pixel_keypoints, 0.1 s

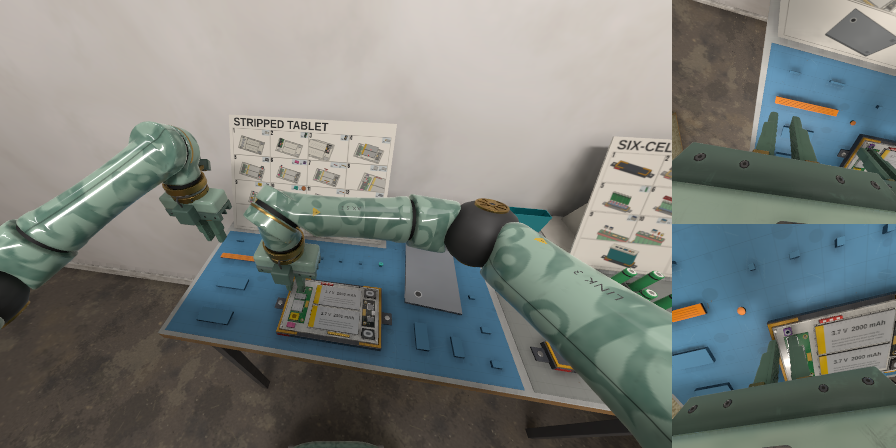R -87 132 484, 1 70 71, 99 10 -11, 15. L -276 26 513, 0 71 71, 99 10 -10, 18. Base. Head 0 45. Camera 1290, 0 -71 -71

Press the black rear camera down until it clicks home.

R450536493449585494468590493 L356453500 B500500500 E499500
